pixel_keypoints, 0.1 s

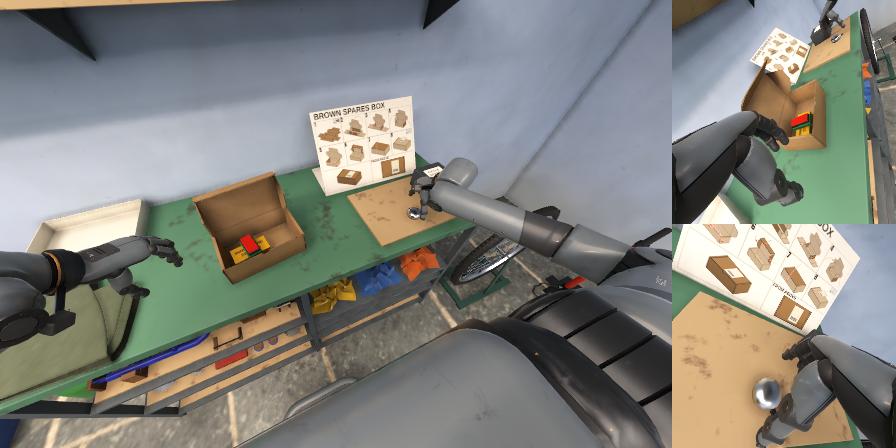R 283 -69 769, 0 66 75, -1 -75 66, 70, tips 17 -13 122, 29 104 124, 6 44 75, -13 40 67. L -369 106 466, -4 56 83, -41 74 -53, 59, tips 16 -9 124, 27 -84 125, 6 -85 124, -16 -84 121. Base. Head -24 50. Camera 608, 0 -65 -76

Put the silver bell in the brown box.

R591429507583482513578460500t500514501i499492501m500500500r500500500 L278534500306602496339549503t500500500i500500500m500499500r500500500 B500500500
